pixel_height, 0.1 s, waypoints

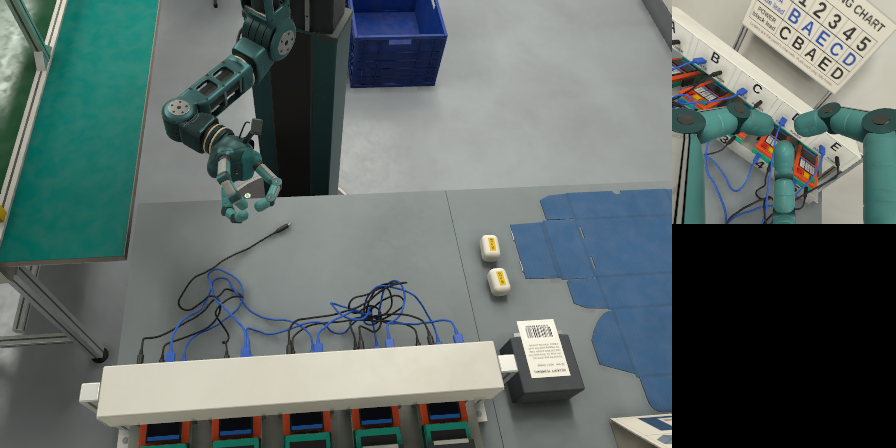R -115 792 505, 33 4 -94, -94 -6 -33, 21, tips 0 -19 137, 16 9 136, -16 9 137. Base. Camera 1086, 4 85 52, 100 -4 0

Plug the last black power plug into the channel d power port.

R252214261493485530499t500500500i500500500m499500500 B499500500
